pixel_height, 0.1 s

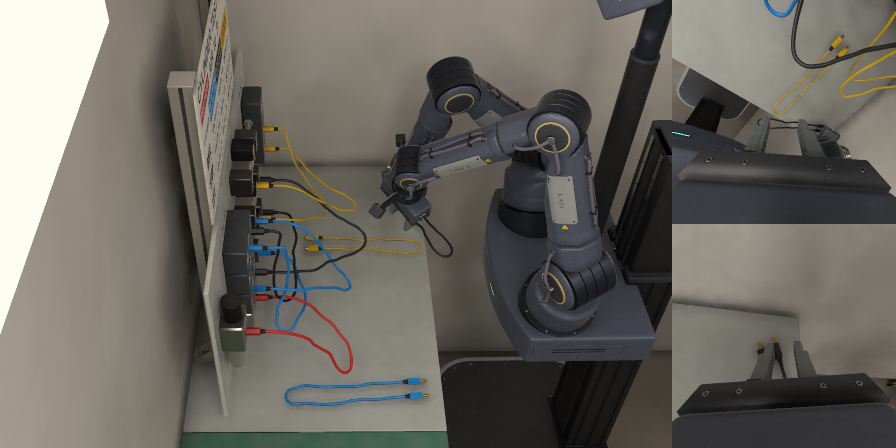R 182 1412 1592, 7 66 75, 97 -22 10, 27. L 148 1270 1295, -2 94 34, -59 -29 75, 39. Base. Camera 1466, 0 71 71, 100 0 0

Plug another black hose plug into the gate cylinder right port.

R404177038500504498500 L400216196 B500500500
